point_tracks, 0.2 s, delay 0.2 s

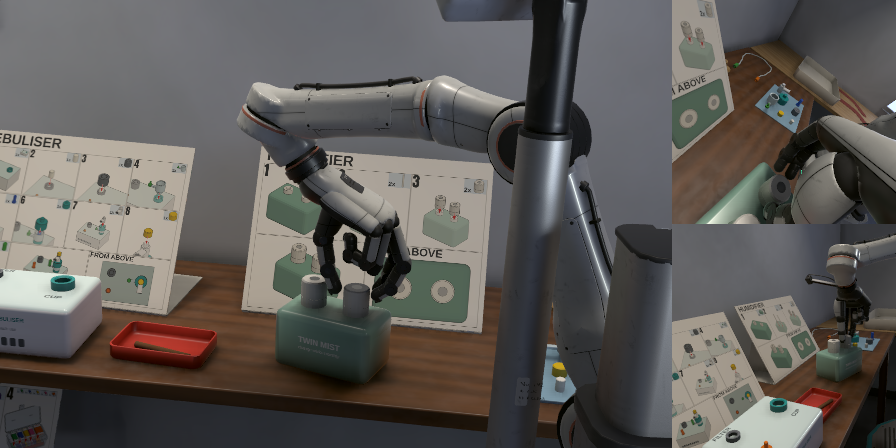R 33 92 1489, -4 95 32, 99 8 -12, 45, tips 22 32 176, 34 98 178, 9 99 178, -14 57 85, -31 57 77. Camera 688, 5 -95 -31
0: (360.6, 208.3, 1.450)
1: (335.6, 281.5, 1.492)
2: (377.8, 285.3, 1.485)
3: (0.022, 0.032, 0.176)
4: (0.034, 0.098, 0.178)
5: (0.009, 0.099, 0.178)
6: (-0.014, 0.057, 0.085)
7: (-0.031, 0.057, 0.077)

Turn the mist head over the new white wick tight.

0: (360.5, 205.6, 1.449)
1: (337.2, 283.7, 1.474)
2: (375.9, 278.4, 1.500)
3: (0.022, 0.033, 0.176)
4: (0.034, 0.099, 0.178)
6: (-0.014, 0.057, 0.091)
7: (-0.030, 0.056, 0.084)
